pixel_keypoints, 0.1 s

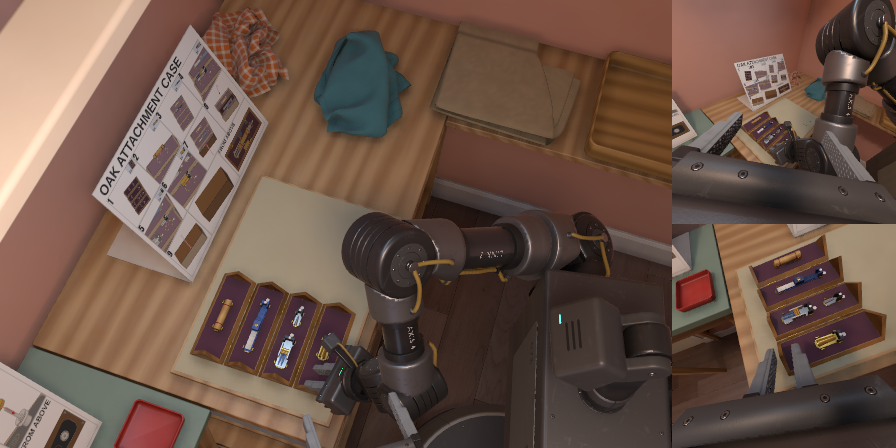R -35 276 1419, -56 12 82, 47 -77 44, 22. L 22 256 1060, -30 -60 74, 96 -20 22, 110. Camera 1461, 2 -48 -88

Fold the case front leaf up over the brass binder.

R520733509474750505483719505 L545878500
